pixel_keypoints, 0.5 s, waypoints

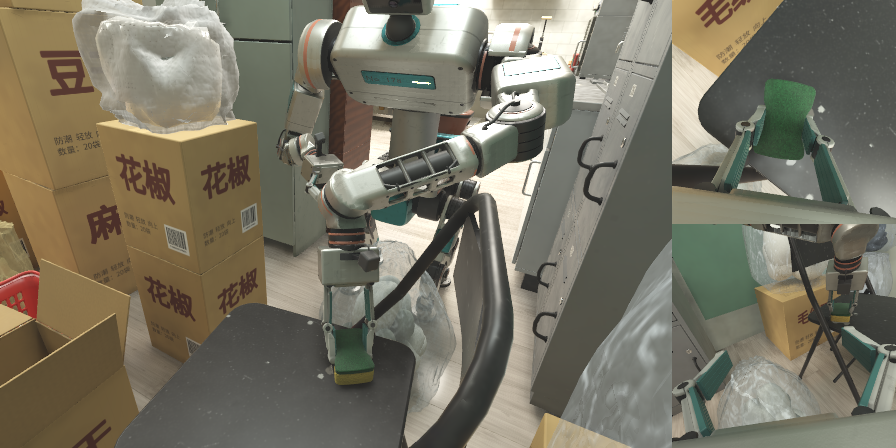R 36 -63 921, 50 60 -63, -84 14 -53, 144. L 24 217 639, 3 100 5, -99 3 -15, 49. Camera 961, 4 -89 -45

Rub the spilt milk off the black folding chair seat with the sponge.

R490424500539456502484466498 L485570536469670538504665536
